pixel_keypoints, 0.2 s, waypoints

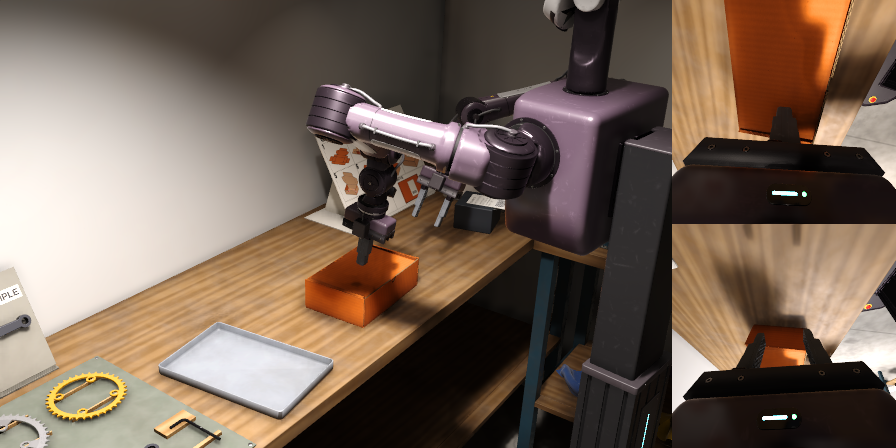R 232 -17 1980, -36 92 16, 82 40 -41, 54. L 61 80 1785, -14 86 49, 81 38 -44, 0. Base. Camera 1770, 1 -91 -41

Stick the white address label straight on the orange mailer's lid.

R628416510594469510618489513 L518475500518548497508542499 B500500500
